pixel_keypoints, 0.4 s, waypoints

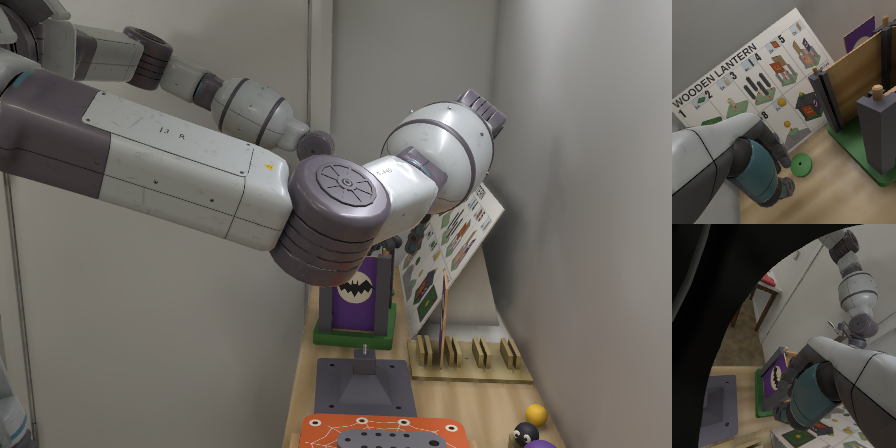R 117 32 1222, -1 96 28, -79 -18 59, 19, tips 22 38 153, 30 77 154, 5 78 154. L 59 54 1595, -3 96 27, -99 -7 16, 16, tips 21 -39 153, 30 -76 155, 6 -77 155. Base. Camera 1414, 2 -96 -27

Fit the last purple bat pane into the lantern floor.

R603448487614547492595547478i500499500m500500500 L526458500515532500533533500t500500501i500500500 B500500500
